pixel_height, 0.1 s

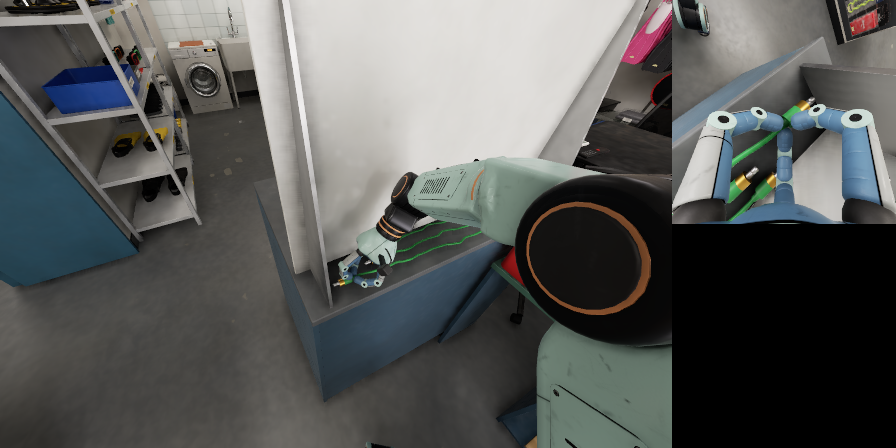R 40 514 340, -48 85 -22, -76 -27 59, 10, tips 0 -10 132, 15 9 130, -10 7 133. Base. Head 12 44. Camera 543, 0 69 72, 100 0 0

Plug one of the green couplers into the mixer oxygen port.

R356269059500500500490t500505497i497498498m507495495
